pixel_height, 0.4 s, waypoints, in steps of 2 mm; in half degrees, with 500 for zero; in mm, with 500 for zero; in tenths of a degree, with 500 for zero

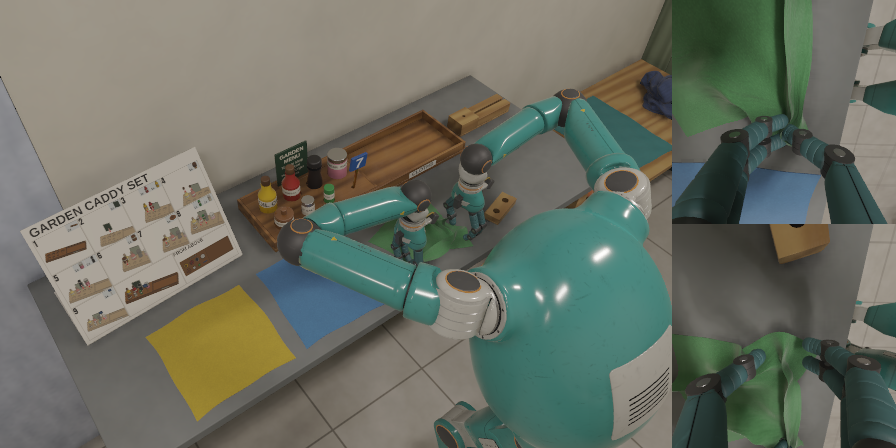R 320 1222 1091, 0 100 0, 64 0 -77, 40, tips 0 -29 146, 12 28 147, -12 28 147. L 171 1227 978, 0 100 0, 57 0 -82, 0, tips 0 6 145, 12 -3 148, -12 -3 146. Base. Camera 2074, 0 74 67, 100 0 0

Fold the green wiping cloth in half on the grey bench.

R461228421500504500501t500500500i500500500m500500500 L406261423t500469479i500527484m500522487 B500500500
